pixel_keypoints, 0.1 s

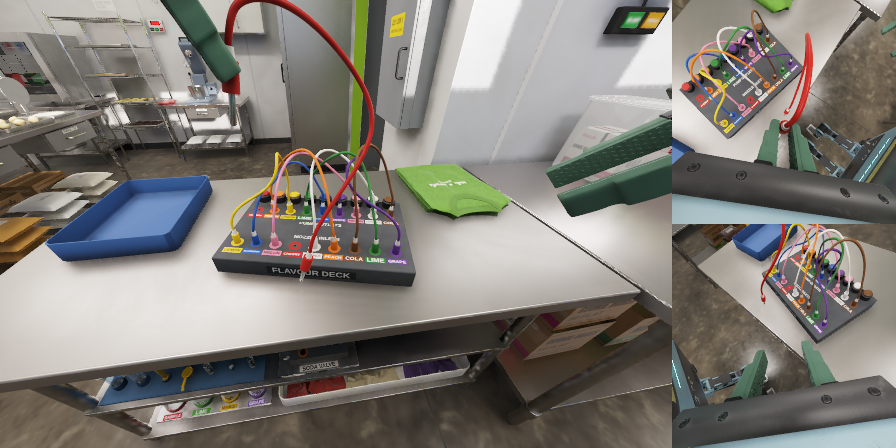R 208 -34 196, -61 37 70, 48 -53 70, 46. L -102 -143 198, 38 59 71, 48 54 -70, 14. Base. Head 0 37. Camera 1282, 0 -80 -60

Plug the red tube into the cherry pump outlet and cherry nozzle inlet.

R929265500748467501727420500 L211059500388258525384257477 B500500500 E499500
